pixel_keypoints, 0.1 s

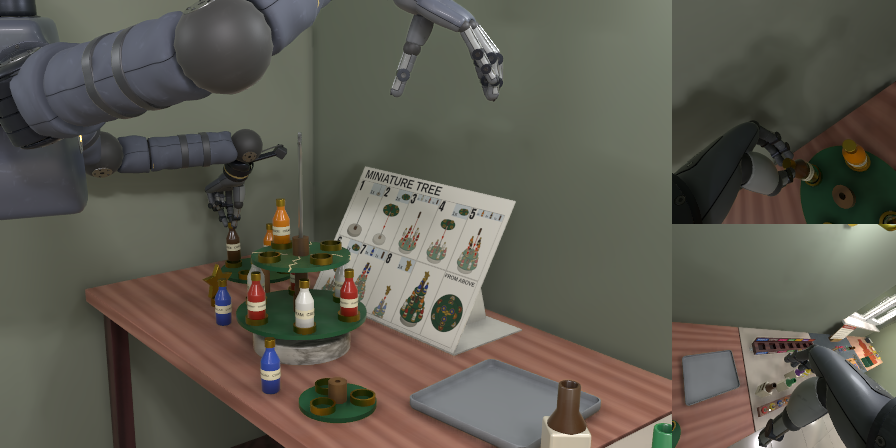R 137 -172 1083, 0 97 26, 100 3 -9, 96, tips 15 -12 123, 21 106 124, 4 106 125, -13 107 122, -28 104 102. L -245 -6 1995, 0 97 25, 59 20 -78, 9, tips 15 -35 124, 24 -60 125, 6 -58 125, -10 -43 55, -22 -42 51. Base. Camera 1409, 0 -97 -26

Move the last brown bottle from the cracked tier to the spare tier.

R610153500t500500500 L395421498397498501393494498t502488496i498508497m501505497r500500500l500500500
